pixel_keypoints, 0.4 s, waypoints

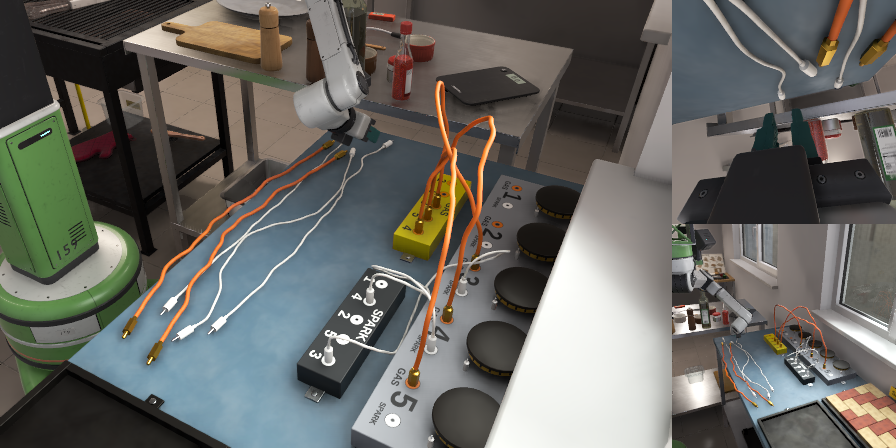R 72 -200 1333, 48 12 87, -79 -38 49, 20. Base. Camera 721, 1 -79 -61

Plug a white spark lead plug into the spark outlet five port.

R525354555556378550541370550 B500500500
